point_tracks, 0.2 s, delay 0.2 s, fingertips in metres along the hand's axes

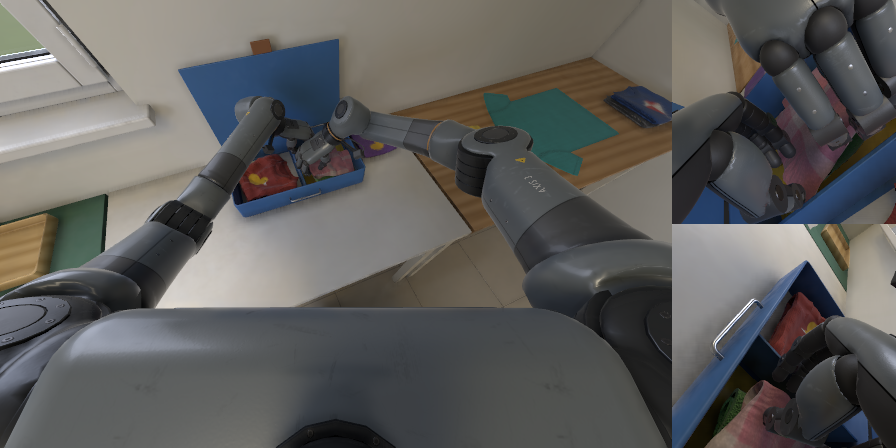R -71 -182 735, -9 23 97, -94 31 -16, 26, tips 17 26 123, 25 68 125, 6 68 125, -14 68 121. L -114 -257 776, -1 26 96, -94 33 -10, 27, tips 17 -25 123, 25 -68 125, 6 -69 125, -14 -68 121. Base. Head 0 63. Camera 645, 0 -45 -89
0: (313.2, 147.1, 0.619)
1: (320.1, 165.7, 0.739)
2: (306.7, 169.6, 0.731)
3 thumb: (0.017, 0.026, 0.123)
4 index: (0.025, 0.068, 0.125)
5 middle: (0.006, 0.068, 0.125)
6 ring: (-0.014, 0.068, 0.121)
10: (297.0, 125.1, 0.660)
11: (295.7, 150.9, 0.774)
12: (308.7, 146.9, 0.779)
13 thumb: (0.017, -0.025, 0.123)
14 index: (0.025, -0.068, 0.125)
15 middle: (0.006, -0.069, 0.125)
16 ring: (-0.014, -0.068, 0.121)
base: (0.000, 0.000, 0.000)
head: (-0.002, 1.099)

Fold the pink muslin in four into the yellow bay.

0: (313.5, 146.4, 0.618)
1: (320.3, 165.2, 0.737)
2: (306.9, 169.1, 0.730)
5 middle: (0.006, 0.069, 0.124)
6 ring: (-0.015, 0.068, 0.121)
10: (297.1, 124.7, 0.660)
11: (296.0, 150.5, 0.773)
12: (308.7, 146.6, 0.778)
15 middle: (0.006, -0.068, 0.125)
16 ring: (-0.015, -0.068, 0.121)
